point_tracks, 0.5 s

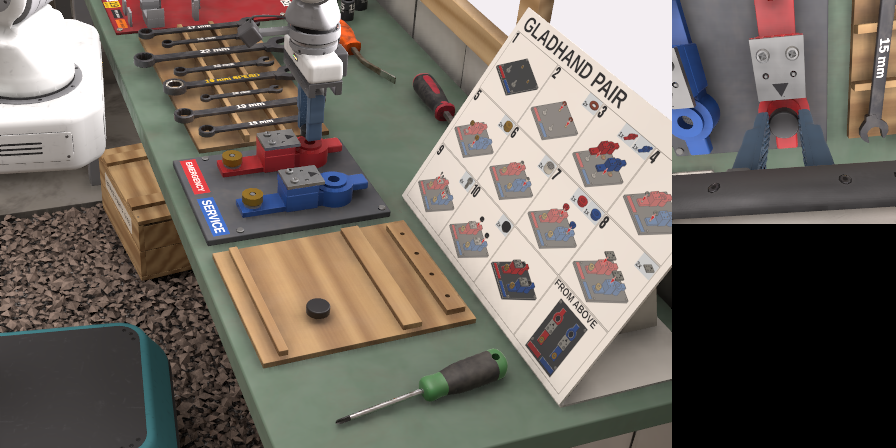R -37 -137 1436, -5 82 57, -34 -55 76, 26. Base. Camera 775, 5 -82 -57
0: (312.3, 45.1, 1.368)
1: (313.9, 132.4, 1.419)
2: (303.6, 116.7, 1.454)
base: (0.000, 0.000, 0.000)

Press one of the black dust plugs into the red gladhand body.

0: (311.5, 47.6, 1.369)
1: (311.5, 131.8, 1.427)
2: (304.8, 121.6, 1.449)
